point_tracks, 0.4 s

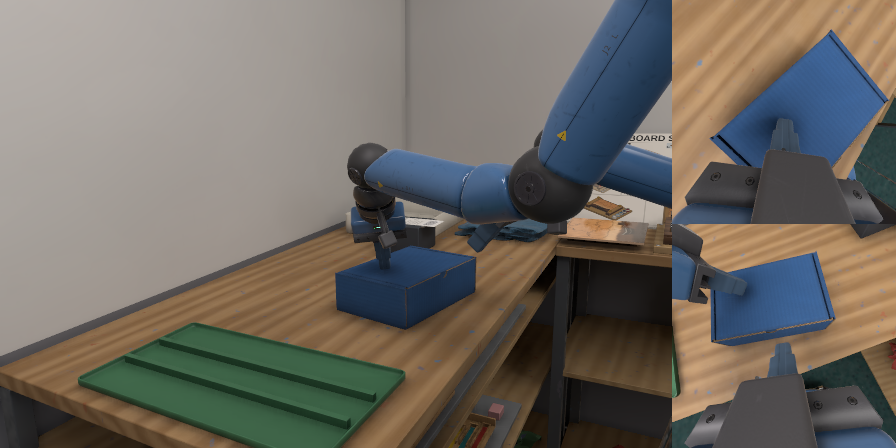R 257 33 1025, -43 69 58, 67 -18 72, 0. L 93 69 1082, 16 74 65, 99 -11 -12, 0. Base. Camera 394, -3 -98 -21
0: (517.7, 193.4, 0.956)
1: (474.1, 242.5, 1.018)
2: (479.5, 240.3, 1.032)
10: (376.2, 211.7, 1.004)
11: (388.6, 258.5, 1.081)
12: (378.2, 259.6, 1.083)
base: (0.000, 0.000, 0.000)

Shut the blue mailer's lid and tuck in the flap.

0: (515.2, 191.2, 0.987)
1: (469.1, 238.8, 1.041)
2: (479.4, 236.9, 1.066)
10: (375.3, 201.0, 0.990)
11: (392.4, 248.9, 1.066)
12: (373.9, 250.9, 1.070)
